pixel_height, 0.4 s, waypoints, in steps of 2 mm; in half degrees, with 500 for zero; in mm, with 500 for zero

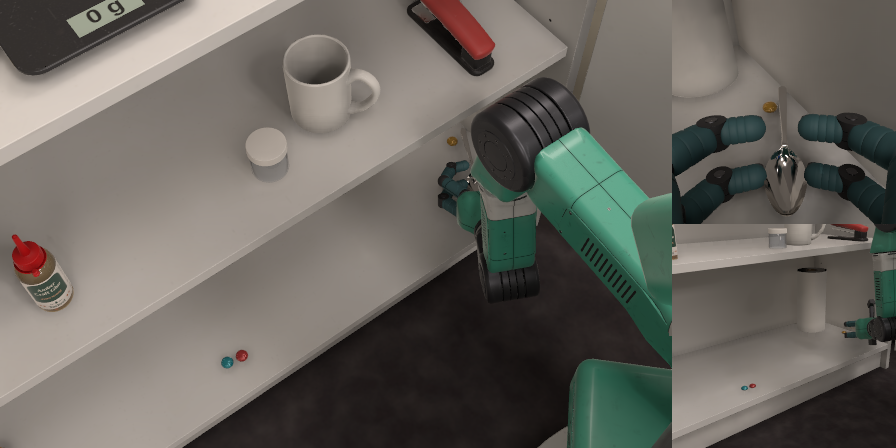R 158 1211 827, -9 35 93, 100 0 9, 19, tips 18 -18 129, 18 16 129, -18 21 130, -18 -20 130. Camera 1359, -4 85 52, 100 5 0

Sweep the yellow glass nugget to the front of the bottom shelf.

R472172066489503499500t500499500i500500500m500497498r500504498
